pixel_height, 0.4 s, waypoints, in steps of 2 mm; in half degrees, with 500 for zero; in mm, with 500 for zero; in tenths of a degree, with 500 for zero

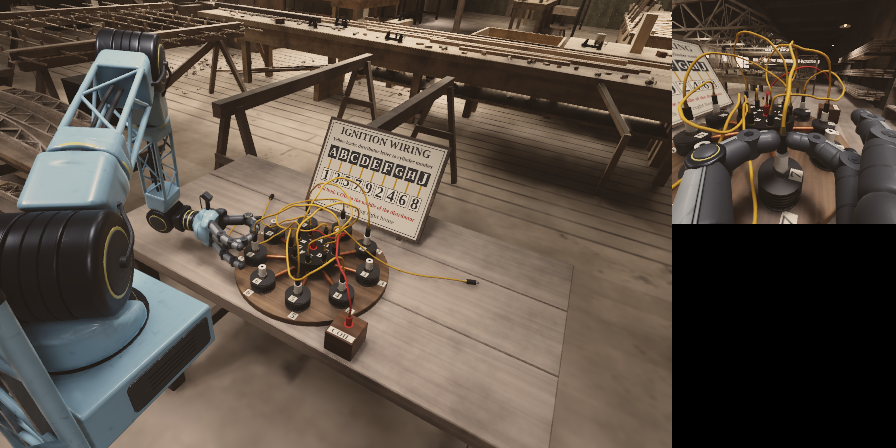R -187 652 882, 96 0 -28, -28 0 -96, 5, tips 0 -17 158, 30 96 176, 0 12 161, -30 97 176. Base. Camera 1621, 3 56 83, 100 -6 0

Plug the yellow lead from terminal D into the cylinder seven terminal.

R253237479500500500495t500517488i500500500m500473481r500500500 B500500500
